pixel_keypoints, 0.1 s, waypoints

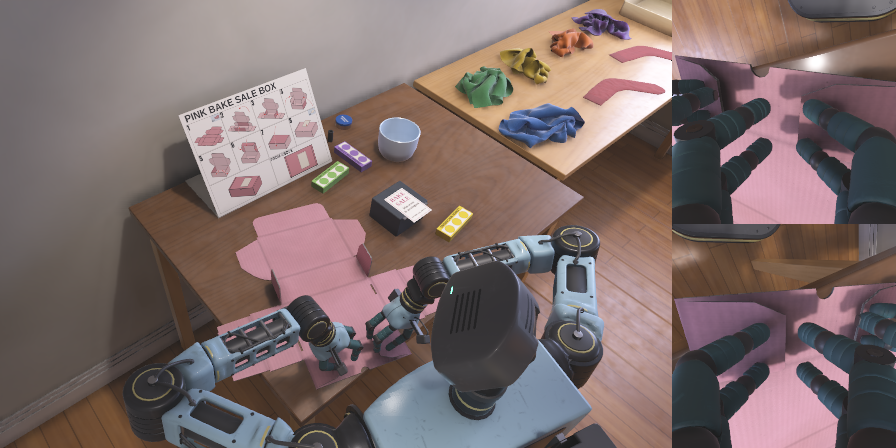R 104 271 1208, -44 72 54, -80 -4 -60, 20, tips 18 -18 131, 19 18 131, -19 18 131, -19 -20 131. L 16 294 1174, 32 51 80, -85 52 1, 24, tips 18 22 131, 19 -18 131, -19 -18 131, -19 18 131. Base. Camera 1093, 7 -68 -73

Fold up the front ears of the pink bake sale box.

R581602484561652485546654482t500500501i500500500m500500500r500499501 L479656469492691472506678472t500498500i500500500m500500500r500500500 B500500500
